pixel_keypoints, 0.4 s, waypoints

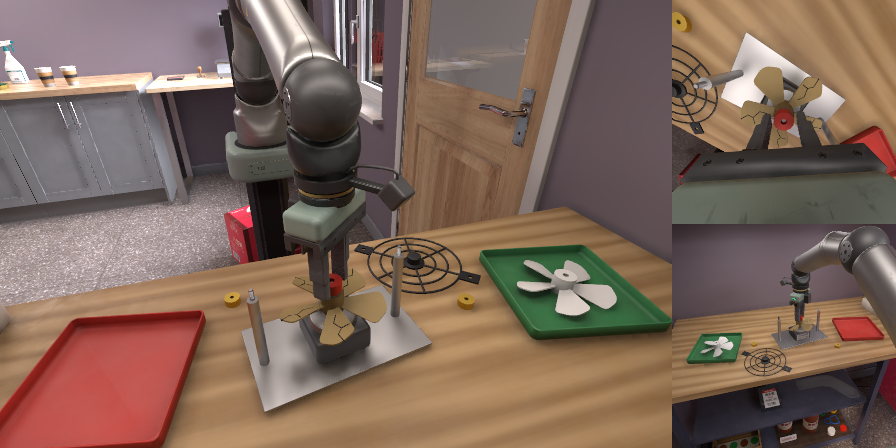R -6 72 466, 3 87 50, -49 45 -75, 36. Base. Camera 1258, -3 -86 -50

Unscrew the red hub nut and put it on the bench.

R490457498515578460473585541
